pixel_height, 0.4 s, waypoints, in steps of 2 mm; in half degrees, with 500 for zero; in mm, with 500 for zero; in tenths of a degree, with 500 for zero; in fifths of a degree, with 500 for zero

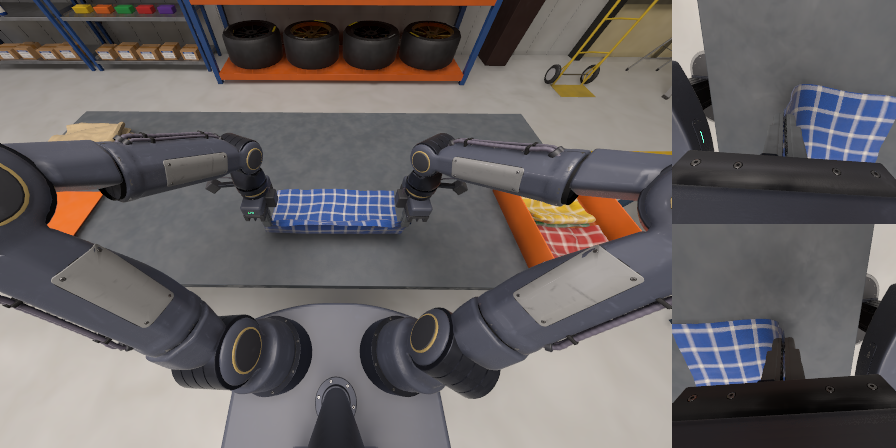R 192 527 337, -1 100 -6, 0 -6 -100, 2. L -191 527 338, 0 100 -7, 1 7 100, 3. Base. Head 0 58. Camera 1451, 0 85 53, 100 0 0

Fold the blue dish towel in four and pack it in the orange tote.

R403208467494500499498 L268208467494500500497 B500500500 E500500
